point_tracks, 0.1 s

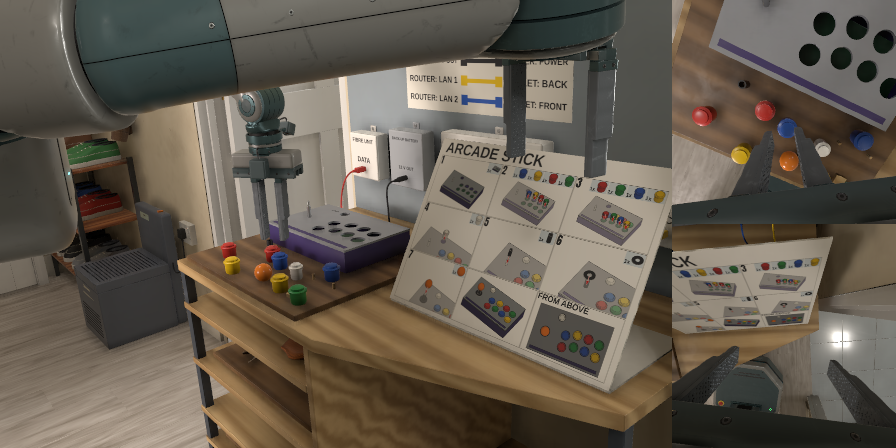R 266 -83 808, 8 95 31, 41 25 -88, 128. L -122 18 1310, 7 95 31, 94 4 -34, 30. Base. Camera 496, -8 -95 -31
0: (554.2, 54.5, 0.771)
1: (512.8, 146.0, 0.873)
2: (597.3, 165.7, 0.743)
10: (267.3, 173.5, 1.272)
11: (285.1, 232.6, 1.301)
12: (262.2, 231.5, 1.318)
base: (0.000, 0.000, 0.000)

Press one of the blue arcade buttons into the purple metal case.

0: (553.5, 54.4, 0.772)
1: (512.4, 146.1, 0.873)
2: (596.8, 165.3, 0.743)
10: (268.0, 176.0, 1.272)
11: (286.8, 234.8, 1.302)
12: (263.5, 234.3, 1.317)
